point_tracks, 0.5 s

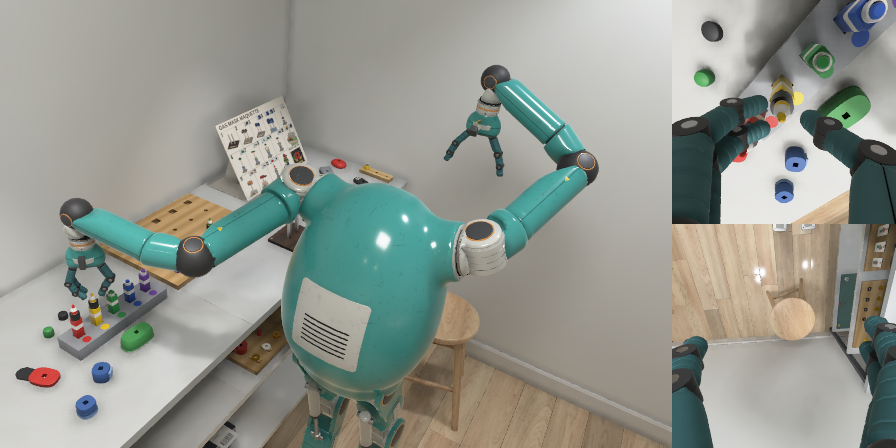R 379 -169 1539, -10 83 55, -85 -36 39, 126, tips 0 -75 146, 12 74 147, -12 74 147. L -618 170 1420, -9 83 55, 98 -2 20, 25, tips 0 22 145, 12 -21 147, -12 -19 146. Base. Camera 1896, 9 -83 -55
0: (483.6, 120.8, 1.473)
1: (498.6, 170.1, 1.510)
2: (448.4, 153.4, 1.568)
3: (0.000, -0.075, 0.146)
4: (0.012, 0.074, 0.147)
5: (-0.012, 0.074, 0.147)
10: (83.8, 252.2, 1.354)
11: (100.7, 289.8, 1.424)
12: (81.6, 290.6, 1.416)
13: (0.000, 0.022, 0.145)
14: (0.012, -0.021, 0.147)
15: (-0.012, -0.019, 0.146)
base: (0.000, 0.000, 0.000)

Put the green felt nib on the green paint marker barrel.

0: (483.6, 120.8, 1.473)
1: (498.6, 170.0, 1.510)
2: (448.3, 153.3, 1.568)
10: (93.4, 219.7, 1.354)
11: (110.9, 257.3, 1.430)
12: (90.3, 261.1, 1.411)
13: (0.000, 0.023, 0.145)
14: (0.012, -0.022, 0.147)
15: (-0.012, -0.023, 0.147)
